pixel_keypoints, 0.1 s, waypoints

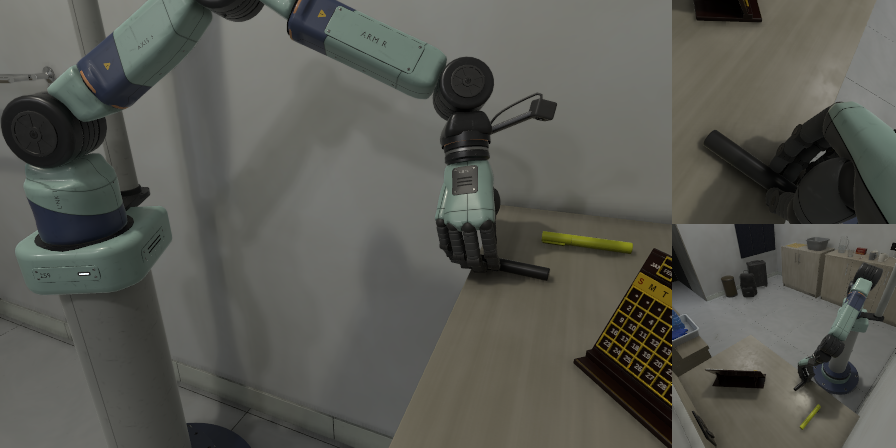R 219 47 650, 35 81 47, -37 57 -73, 12, tips 13 32 124, 21 59 125, 4 59 125, -12 56 122, -28 56 109. Camera 326, -4 -92 -39

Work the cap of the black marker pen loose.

R639443498657545492656558504t502514496i500494498m500498499r500498500l500501500
